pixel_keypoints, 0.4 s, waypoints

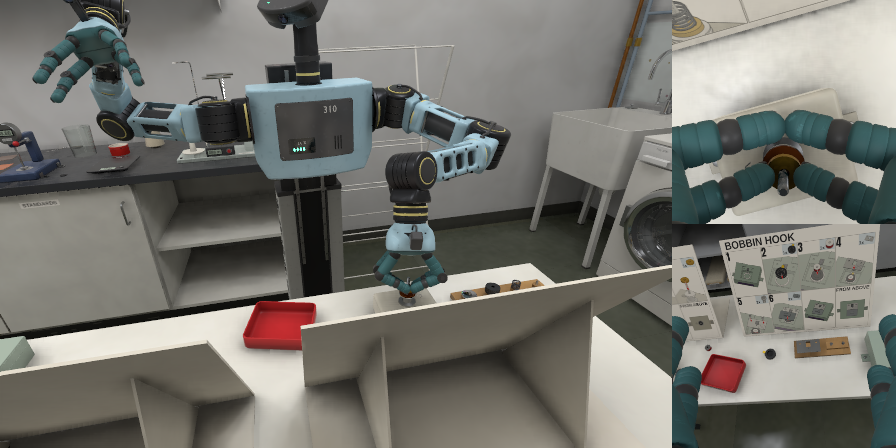R -396 -237 581, 24 83 -50, -97 24 -8, 112, tips 19 -66 131, 19 66 131, -19 66 131, -19 -66 131. L 130 129 640, 0 99 10, -100 -1 9, 0, tips 19 8 106, 19 -7 105, -19 -13 109, -19 14 109. Base. Camera 485, -4 -89 -46

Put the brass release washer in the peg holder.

R263219501 L574486479565587480580587479t500500499i500500500m500507496r500493496 B500500500
